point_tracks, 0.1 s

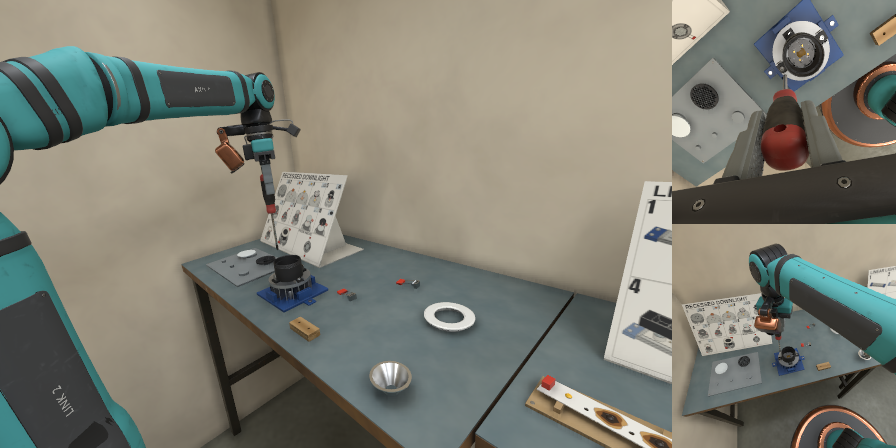R -168 -90 802, 12 95 28, 27 24 -93, 31. Camera 399, -11 -95 -28
0: (259.6, 138.7, 0.768)
1: (267.7, 186.0, 0.826)
2: (269.3, 188.8, 0.778)

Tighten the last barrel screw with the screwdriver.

0: (259.8, 148.0, 0.780)
1: (264.1, 195.0, 0.829)
2: (272.9, 196.1, 0.799)
